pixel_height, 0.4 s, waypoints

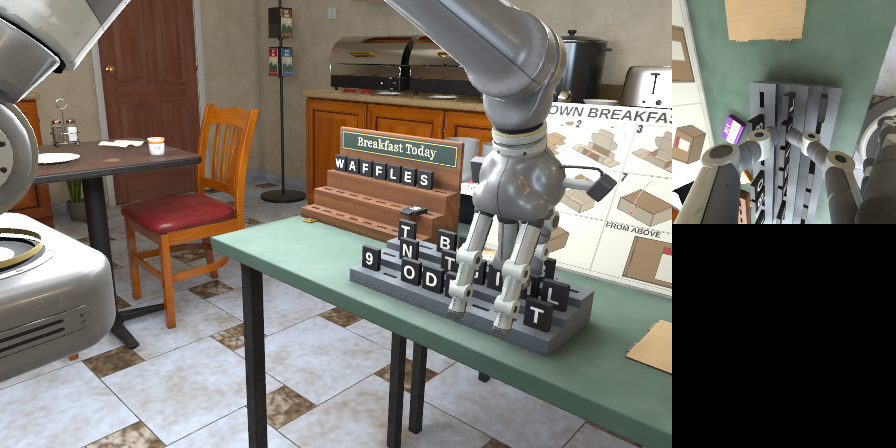R 253 262 664, 23 95 23, -67 32 -67, 7, tips 0 -17 176, 30 120 161, 0 13 178, -30 120 161. Base. Camera 340, 0 29 96, 100 -1 0

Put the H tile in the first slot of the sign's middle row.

R528247107500500500493t500502499i500492506m500496498r500492506
